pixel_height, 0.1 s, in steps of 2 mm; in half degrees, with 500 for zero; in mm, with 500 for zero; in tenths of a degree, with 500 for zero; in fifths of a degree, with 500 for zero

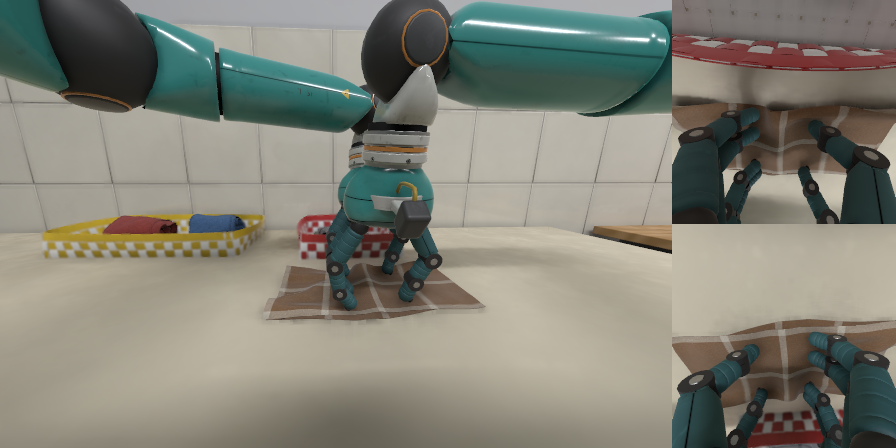R 50 134 247, -3 99 16, -100 -2 -7, 52, tips 0 -35 145, 12 34 147, -12 34 147. L 46 136 331, -2 99 -16, 100 3 7, 52, tips 0 35 145, 12 -34 147, -12 -35 147. Base. Head -3 12. Camera 934, 0 21 98, 100 0 0

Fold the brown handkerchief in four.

R376292398500500500499t500500500i500500500m500500500 L365266397500500500499t500500500i500500500m500500500 B500500500
